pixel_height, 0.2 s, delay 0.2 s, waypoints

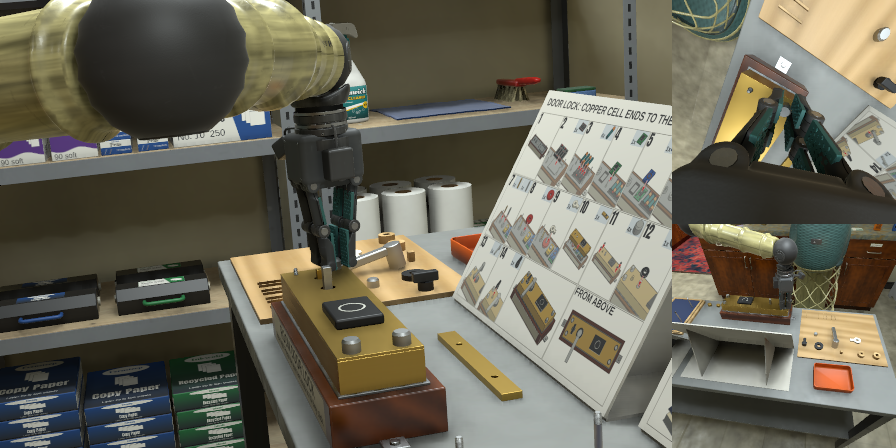R -27 277 1128, 0 100 0, 90 0 43, 13. Camera 381, -2 21 98, 100 8 0

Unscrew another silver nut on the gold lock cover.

R332252103500405500487
